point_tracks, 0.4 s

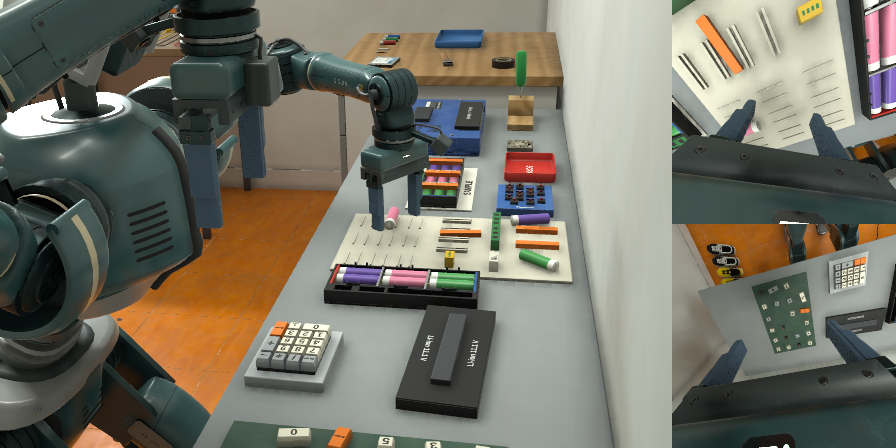R -90 -33 725, 4 92 39, 22 -39 89, 110. L 99 -14 1350, 5 92 38, -74 29 -61, 75. Base. Camera 577, -4 -92 -39
0: (219.2, 49.7, 0.678)
1: (206.1, 214.3, 0.667)
2: (254.6, 162.1, 0.783)
10: (393.6, 144.1, 1.305)
11: (375.1, 222.8, 1.322)
12: (415.1, 206.2, 1.379)
base: (0.000, 0.000, 0.000)

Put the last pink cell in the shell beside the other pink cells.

0: (219.1, 49.5, 0.678)
1: (206.0, 214.0, 0.667)
2: (254.6, 161.9, 0.784)
10: (389.9, 131.1, 1.369)
11: (384.0, 208.5, 1.375)
12: (398.7, 188.7, 1.457)
